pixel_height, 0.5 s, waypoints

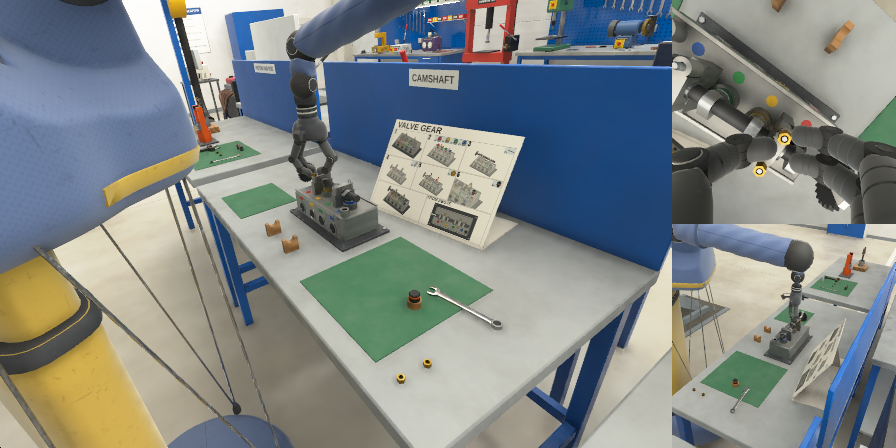R -103 389 1072, 0 100 0, -90 0 43, 13, tips 0 -18 159, 15 17 160, -15 17 160. Camera 539, -5 47 88, 100 10 0

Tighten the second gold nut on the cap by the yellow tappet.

R314172150500467500500t500500500i500500500m500499500
